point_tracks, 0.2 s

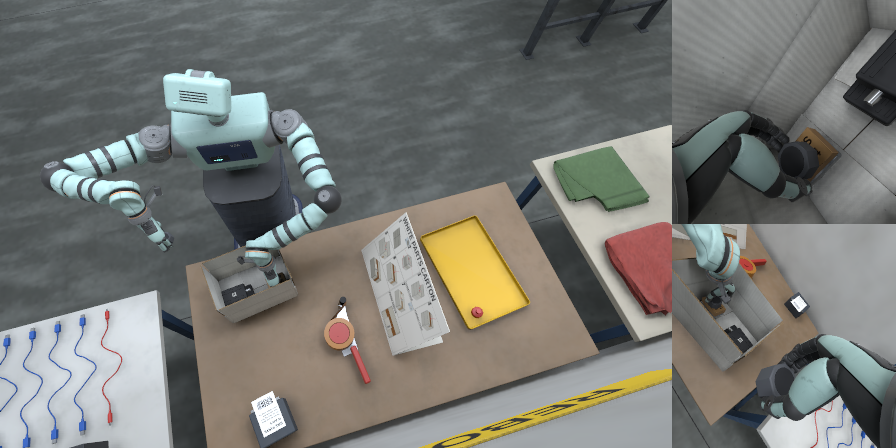R -540 47 1241, -7 29 96, 50 84 -21, 35, tips 13 15 104, 18 63 105, 4 62 105. L -227 204 1460, 3 14 99, -40 -91 14, 50, tips 13 -7 105, 18 -71 105, 3 -70 105. Base. Camera 1480, -2 -43 -90
0: (149.9, 227.5, 1.126)
1: (161.0, 230.6, 1.247)
2: (168.0, 245.3, 1.235)
3: (0.013, 0.015, 0.104)
4: (0.018, 0.063, 0.105)
5: (0.004, 0.062, 0.105)
10: (267.5, 277.7, 1.341)
11: (270.4, 269.0, 1.465)
12: (277.6, 286.5, 1.455)
13: (0.013, -0.007, 0.105)
14: (0.018, -0.071, 0.105)
15: (0.003, -0.070, 0.105)
base: (0.000, 0.000, 0.000)

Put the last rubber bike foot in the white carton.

0: (150.0, 227.5, 1.126)
1: (161.9, 232.5, 1.245)
2: (167.0, 243.2, 1.237)
3: (0.015, 0.037, 0.099)
4: (0.017, 0.049, 0.102)
5: (0.004, 0.054, 0.103)
10: (266.8, 276.6, 1.330)
11: (269.9, 267.9, 1.453)
12: (277.1, 285.4, 1.444)
13: (0.013, -0.008, 0.105)
14: (0.018, -0.070, 0.105)
